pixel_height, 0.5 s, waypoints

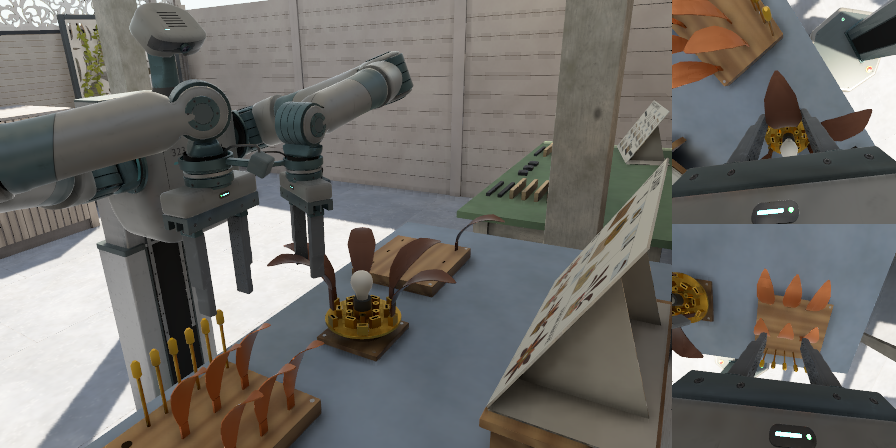R -174 332 637, 0 100 0, -55 0 -84, 62. L -72 390 855, -2 100 -1, -46 0 89, 61. Base. Camera 578, -2 34 94, 100 5 0

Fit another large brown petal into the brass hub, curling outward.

R226294246 L309270174500500500490 B500500500
